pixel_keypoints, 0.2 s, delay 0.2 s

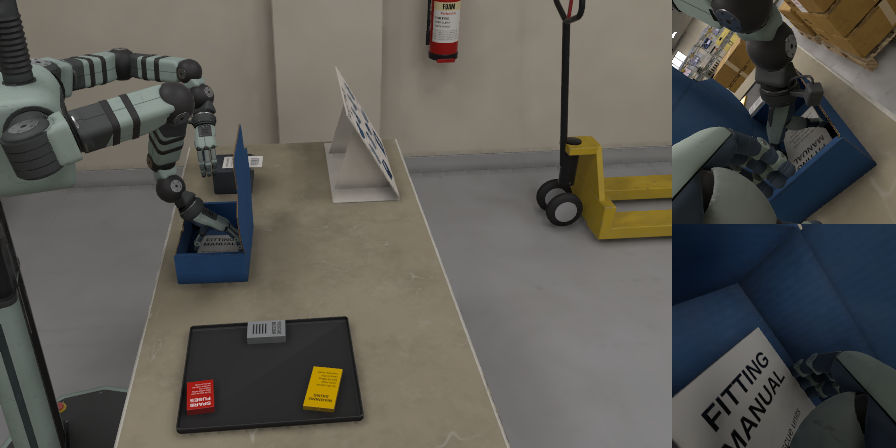R -295 61 1822, 4 90 43, 100 -6 3, 81, tips 13 -18 99, 18 95 101, 2 95 103, -10 95 100. L -350 -145 1920, 4 92 38, -22 -36 91, 40, tips 13 -13 104, 18 -66 105, 4 -65 105, -11 -66 103. Base. Camera 975, -1 -86 -50

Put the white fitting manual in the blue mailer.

R378476503364542503403539503t500510503i500495501m501494502r500497501 L364353500368412502370424498t500499500i500501500m500500500r500500500 B500500500
